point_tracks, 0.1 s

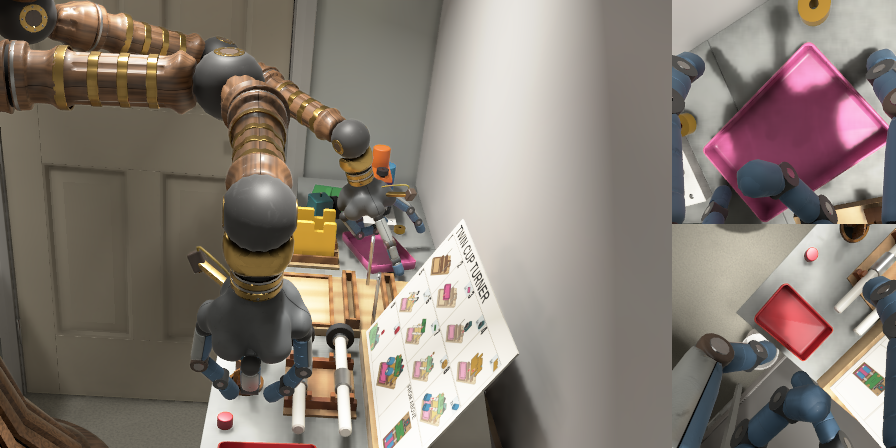R -108 210 979, -10 79 61, 100 7 7, 30, tips 0 -25 179, 109 0 179, 0 25 179, 26 0 113. L 96 49 1772, 23 81 53, 36 44 -82, 195, tips 0 113 178, 110 0 179, 0 -107 179, 26 0 114. Base. Camera 826, 9 -90 -43
0: (253.4, 321.0, 0.906)
1: (230.6, 386.5, 0.977)
2: (269.8, 388.8, 0.981)
3: (0.000, -0.025, 0.179)
4: (0.109, 0.000, 0.179)
5: (0.000, 0.025, 0.179)
6: (0.026, 0.000, 0.113)
10: (365.8, 201.2, 1.708)
11: (396.7, 266.8, 1.683)
12: (358.7, 223.8, 1.861)
13: (0.000, 0.113, 0.178)
14: (0.110, 0.000, 0.179)
15: (0.000, -0.107, 0.179)
16: (0.026, 0.000, 0.114)
base: (0.000, 0.000, 0.000)

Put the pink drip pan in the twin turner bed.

0: (253.6, 321.2, 0.906)
1: (230.8, 386.6, 0.977)
2: (269.9, 388.9, 0.981)
3: (0.000, -0.024, 0.179)
10: (365.8, 201.1, 1.709)
11: (396.5, 266.4, 1.685)
12: (358.9, 224.0, 1.860)
13: (0.000, 0.104, 0.179)
15: (0.000, -0.103, 0.179)
